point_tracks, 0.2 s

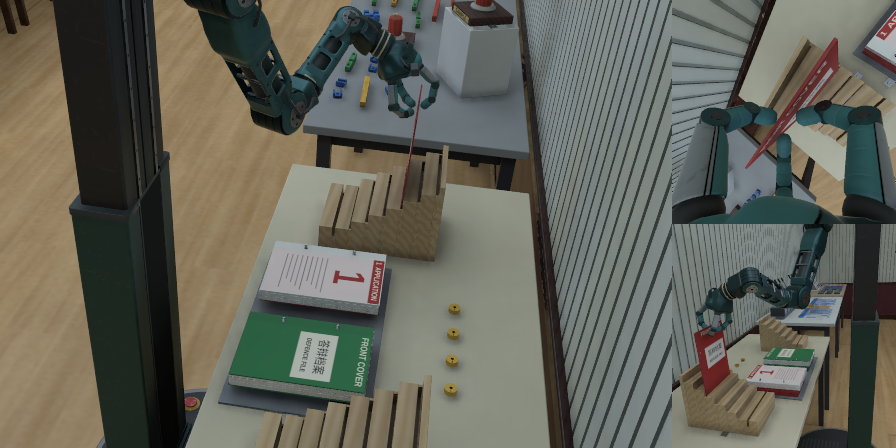R 179 -251 1827, 40 79 47, -91 26 33, 27, tips 0 -18 141, 21 12 137, -20 12 137. Base. Camera 1900, 6 -82 -57
0: (396.4, 60.5, 1.771)
1: (426.4, 105.2, 1.819)
2: (406.5, 111.8, 1.835)
3: (0.000, -0.018, 0.141)
4: (0.021, 0.012, 0.137)
5: (-0.020, 0.012, 0.137)
base: (0.000, 0.000, 0.000)

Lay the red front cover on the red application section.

0: (396.4, 60.5, 1.771)
1: (425.2, 105.6, 1.820)
2: (407.8, 111.3, 1.834)
3: (0.000, -0.006, 0.144)
